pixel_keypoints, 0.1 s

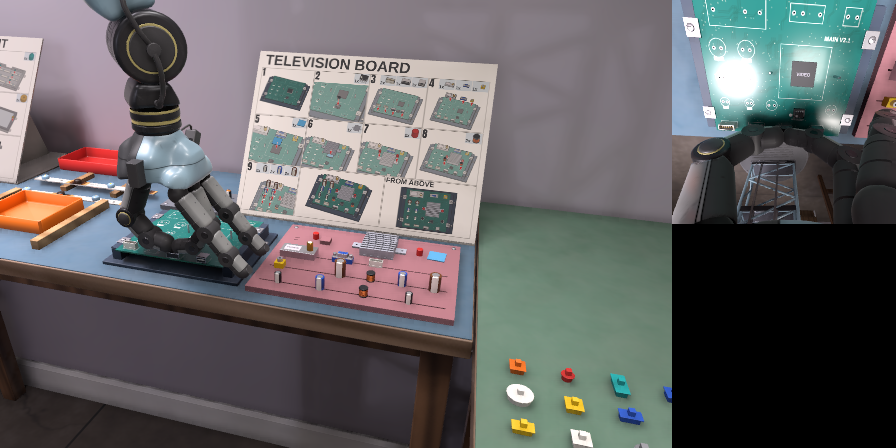R -229 37 722, -2 90 44, 97 13 -21, 0, tips 0 -12 157, 30 118 163, 0 9 159, -30 117 163. Camera 379, 2 -90 -43

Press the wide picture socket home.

R329428506333544505346547505t500501501i500504496m500498501r500506495
